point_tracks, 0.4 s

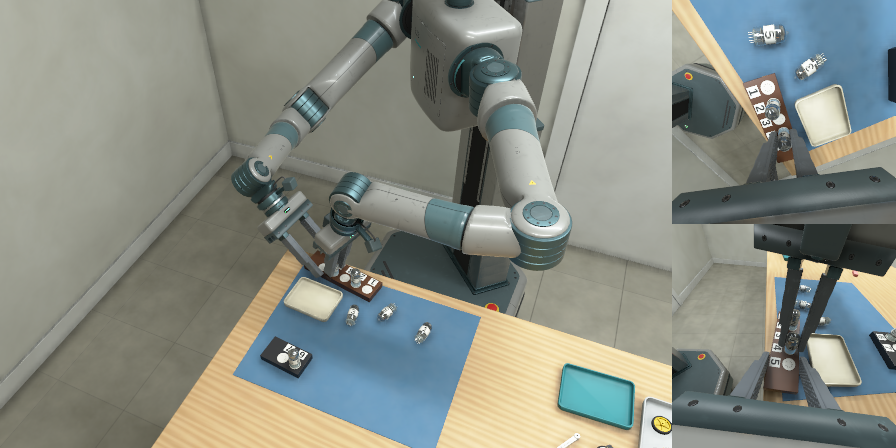R -25 90 1360, 64 76 14, -57 59 -57, 54. L -3 95 1324, -13 57 81, -69 53 -49, 23. Camera 1891, -5 -71 -70
0: (290.3, 222.8, 1.343)
1: (333.3, 252.2, 1.381)
2: (314.7, 272.3, 1.339)
10: (341.0, 235.4, 1.227)
11: (326.9, 270.6, 1.314)
12: (340.2, 259.7, 1.335)

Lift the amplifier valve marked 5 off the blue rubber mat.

0: (290.3, 223.0, 1.344)
1: (334.6, 250.9, 1.385)
2: (313.2, 274.0, 1.337)
10: (340.9, 235.4, 1.227)
11: (325.3, 271.7, 1.311)
12: (341.6, 258.4, 1.337)
